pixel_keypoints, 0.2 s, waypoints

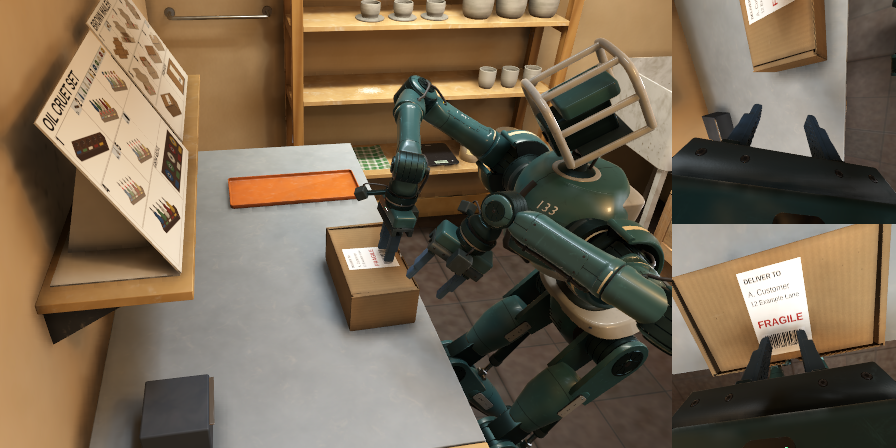R 112 58 1305, -17 84 52, -21 -55 81, 37. L 172 108 1099, -53 64 56, 82 56 14, 60. Base. Camera 1728, 3 -83 -55

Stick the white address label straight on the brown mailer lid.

R551410507546499493533463519 L631525499606602499573567499 B500500500
